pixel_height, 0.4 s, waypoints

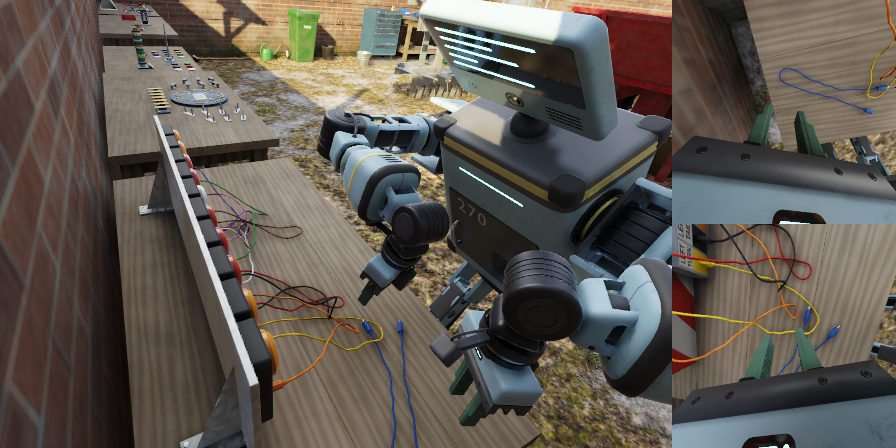R 117 519 513, -24 96 16, 67 4 74, 32. L 216 458 262, -9 100 -1, -5 0 100, 32. Base. Camera 686, 5 57 82, 100 -9 0

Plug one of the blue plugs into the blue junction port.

R375305092505529499500 L463402227 B500500500
